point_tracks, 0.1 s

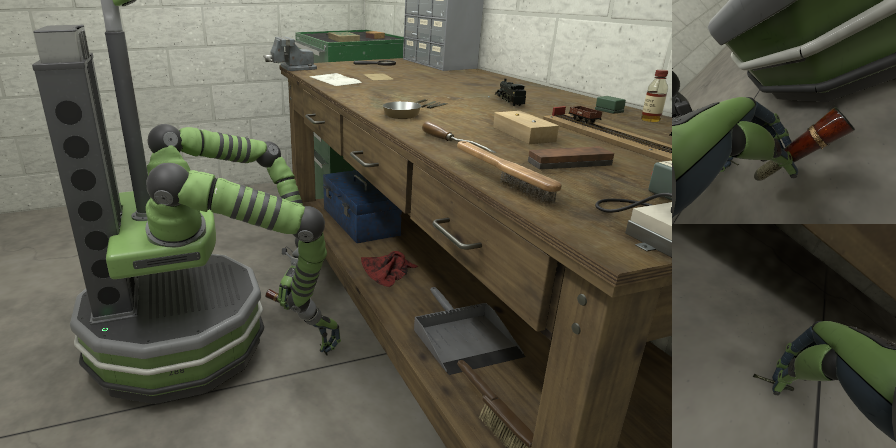R -42 454 1940, -6 91 41, 96 -6 28, 0, tips 15 33 146, 22 47 144, 7 48 144. L -183 311 2092, 1 90 43, 46 -38 80, 23, tips 15 -23 147, 23 -61 144, 5 -62 144. Camera 1230, -1 -91 -41
0: (325.3, 319.5, 1.891)
1: (320.8, 347.1, 1.937)
2: (326.1, 346.4, 1.943)
3: (0.015, 0.033, 0.146)
4: (0.022, 0.047, 0.144)
5: (0.007, 0.048, 0.144)
10: (287.3, 275.4, 2.041)
11: (291.7, 298.9, 2.109)
12: (285.9, 304.4, 2.074)
13: (0.015, -0.023, 0.147)
14: (0.023, -0.061, 0.144)
15: (0.005, -0.062, 0.144)

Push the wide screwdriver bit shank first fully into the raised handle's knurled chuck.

0: (324.2, 320.4, 1.889)
1: (319.6, 347.4, 1.939)
2: (325.2, 347.4, 1.940)
3: (0.015, 0.035, 0.146)
4: (0.023, 0.047, 0.143)
5: (0.006, 0.046, 0.143)
10: (287.3, 275.3, 2.040)
11: (290.7, 299.7, 2.103)
12: (286.9, 303.3, 2.080)
13: (0.017, -0.046, 0.146)
14: (0.021, -0.045, 0.137)
15: (0.005, -0.051, 0.140)
